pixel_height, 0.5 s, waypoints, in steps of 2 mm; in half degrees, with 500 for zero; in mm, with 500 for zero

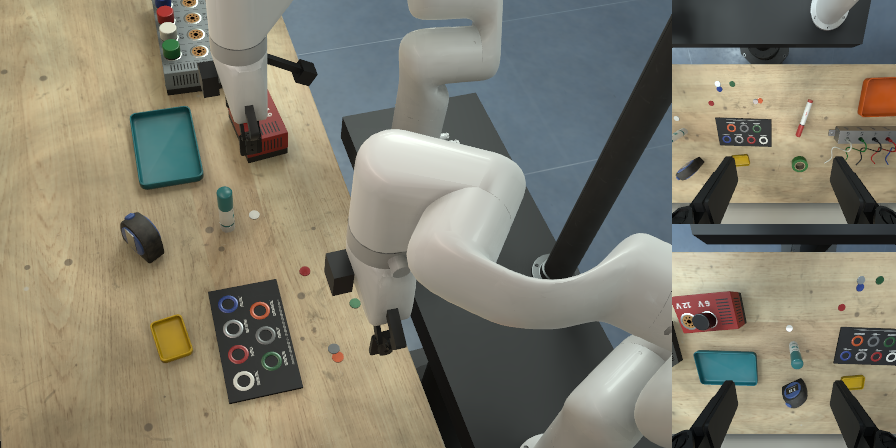R -89 881 799, 0 100 0, 28 0 -96, 89. L 85 813 453, 0 100 0, 28 0 -96, 89. Camera 1948, 5 82 58, 100 -6 0

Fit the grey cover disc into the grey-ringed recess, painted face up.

R254149525501520503448 L374322567
